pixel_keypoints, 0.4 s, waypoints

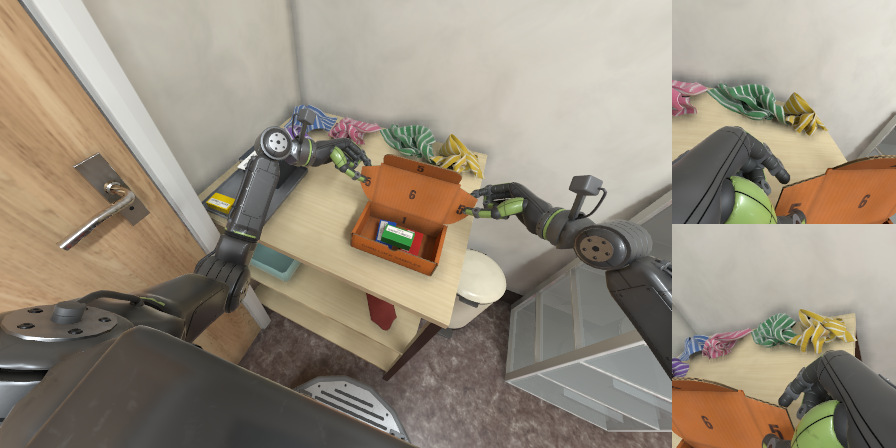R 291 -44 556, -77 5 64, 42 -70 57, 16, tips 15 25 124, 15 69 125, 6 43 75, -10 40 66, -22 39 60. L 70 -126 623, 77 60 20, -41 71 -57, 16, tips 15 -25 124, 15 -69 125, 6 -44 74, -10 -40 66, -22 -39 59. Base. Camera 1335, 0 -62 -78

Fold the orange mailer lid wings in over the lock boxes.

R704458498632474503634461496t500505500i500494500m500500500r499500500l500500500 L489372500526426504529415496t500494500i500506500m500500500r500500500l501500500 B500500500
